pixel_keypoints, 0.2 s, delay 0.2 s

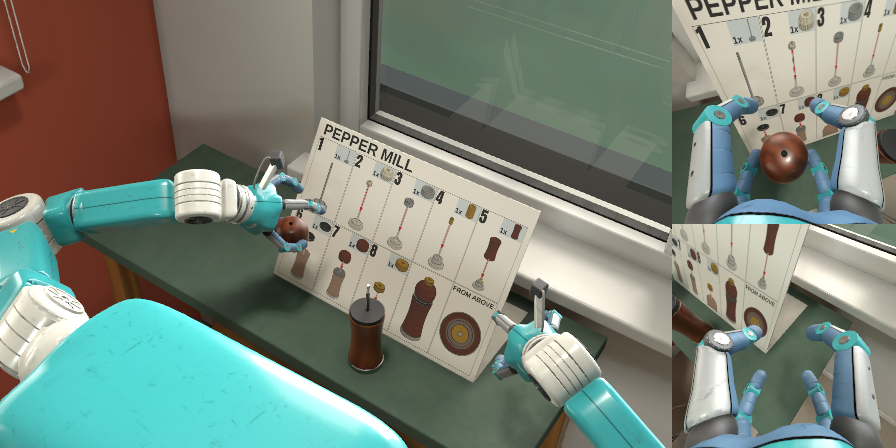R 269 170 1255, -2 -3 100, 72 69 3, 66, tips 0 -40 123, 40 0 123, 0 39 123, -39 0 123. L -61 -14 1417, 66 12 74, 75 -20 -63, 77, tips 0 45 123, 44 0 123, 0 -46 123, -46 0 123. Camera 1121, 0 -75 -66

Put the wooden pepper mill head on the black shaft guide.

R704694500661640500704704500t500500500i500500500m500500500r500500500 L447453454525478447489486449t500500500i501500501m500508499r508500499
